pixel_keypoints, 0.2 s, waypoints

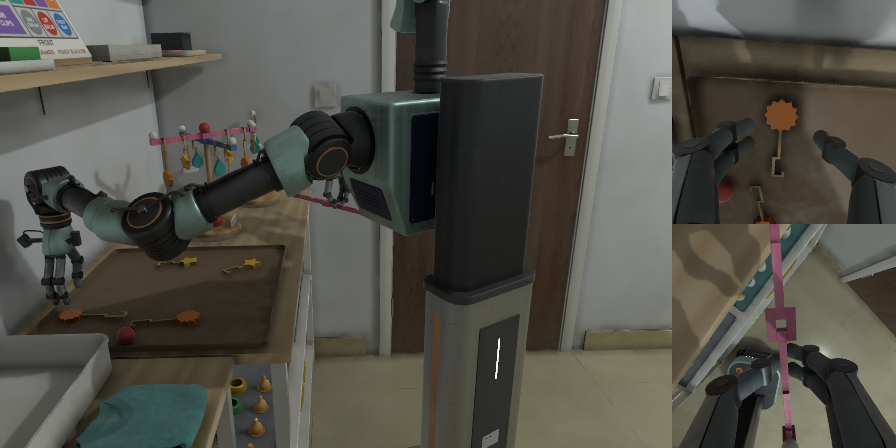R 4 -67 1696, 2 94 33, 71 -25 66, 2, tips 0 -10 145, 12 9 146, -12 9 146. L -583 143 1143, 2 95 31, -3 -31 95, 64, tips 0 41 146, 12 -40 147, -12 -40 147. Base. Camera 1390, -2 -94 -33

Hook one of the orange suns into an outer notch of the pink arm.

R499414499499468501501467498t500524487i500480489m500481490 L221524497241588500221615494t500501500i500500500m500499500 B500500500
